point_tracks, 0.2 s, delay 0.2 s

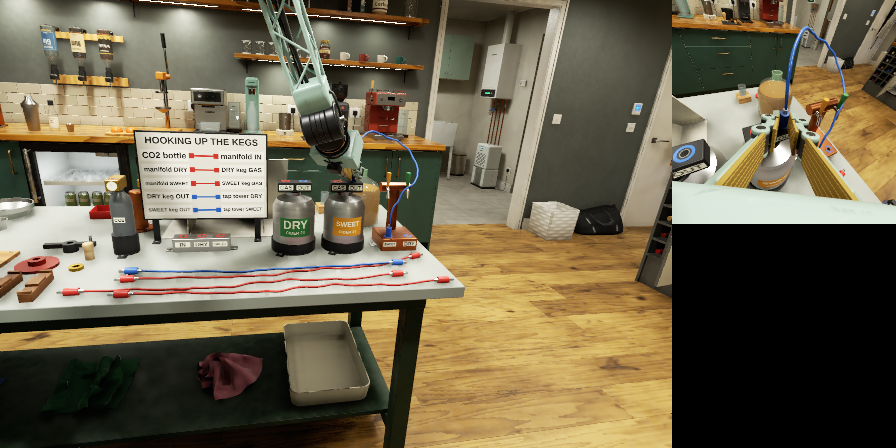R 54 -156 1215, 25 22 94, 95 15 -29, 17. Camera 497, 5 -94 -33
0: (343.3, 159.0, 1.102)
1: (346.6, 172.7, 1.220)
2: (357.9, 174.0, 1.209)

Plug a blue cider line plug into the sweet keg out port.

0: (343.4, 158.8, 1.102)
1: (344.6, 172.8, 1.222)
2: (360.0, 174.6, 1.207)
